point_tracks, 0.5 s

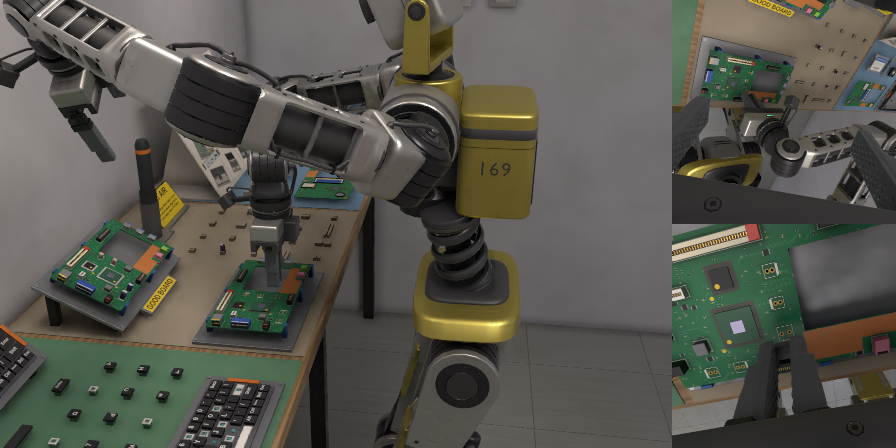R -106 92 1382, 2 91 41, 18 -41 90, 11. L -319 -147 1131, 20 54 81, -2 -83 56, 110. Base. Camera 1569, -2 -91 -41
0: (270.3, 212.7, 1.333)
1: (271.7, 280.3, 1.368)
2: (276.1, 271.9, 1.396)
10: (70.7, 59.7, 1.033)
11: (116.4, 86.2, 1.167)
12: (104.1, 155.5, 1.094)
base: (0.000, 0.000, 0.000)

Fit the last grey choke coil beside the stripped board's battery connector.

0: (270.8, 223.2, 1.342)
1: (272.4, 289.6, 1.378)
2: (276.3, 282.0, 1.404)
10: (70.6, 59.6, 1.033)
11: (116.4, 86.2, 1.167)
12: (104.1, 155.5, 1.094)
